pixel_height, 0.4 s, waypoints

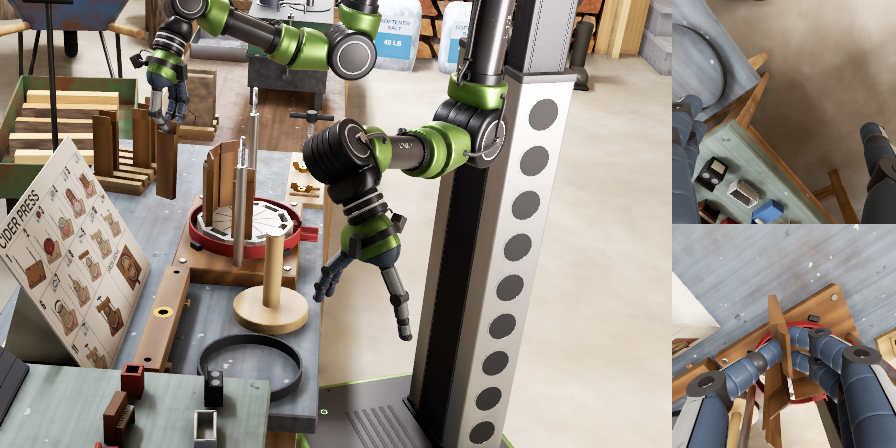R -280 659 1722, 3 100 8, 43 -8 90, 1, tips 0 -8 145, 12 10 146, -12 9 146. L 98 695 1129, 0 100 0, 77 0 -64, 126, tips 0 75 145, 12 -74 147, -12 -74 147. Base. Camera 905, 4 44 90, 100 -8 0

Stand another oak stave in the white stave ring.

R202147241498519500499t500523487i500482491m500480490 L362309210500500500500 B500500500
